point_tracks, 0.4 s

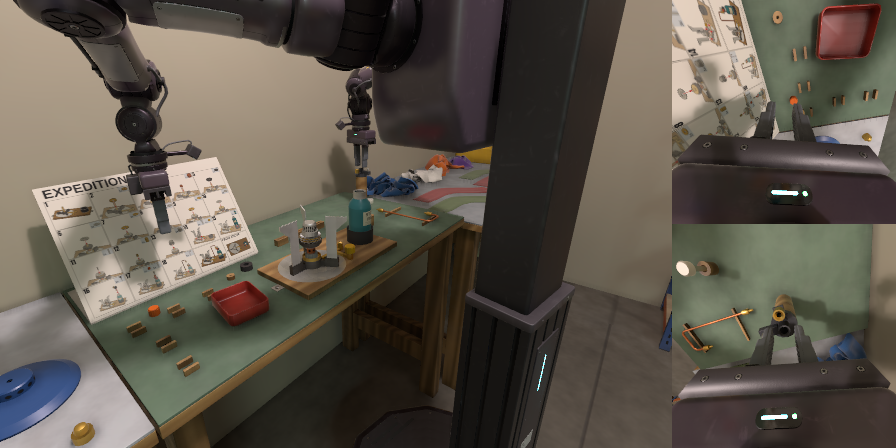R 93 -225 1275, 3 93 36, -59 -28 76, 28. L -362 3 724, 3 93 36, 52 29 -80, 22. Base. Camera 434, -4 -93 -36
0: (359.8, 129.0, 1.231)
1: (364.3, 163.3, 1.257)
2: (356.0, 161.5, 1.293)
10: (149.7, 168.0, 0.680)
11: (164.1, 227.5, 0.707)
12: (161.7, 221.5, 0.741)
base: (0.000, 0.000, 0.000)

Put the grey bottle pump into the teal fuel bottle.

0: (359.8, 133.0, 1.236)
1: (364.3, 167.0, 1.262)
2: (356.0, 165.1, 1.299)
10: (149.8, 168.0, 0.681)
11: (164.2, 227.4, 0.707)
12: (161.7, 221.5, 0.741)
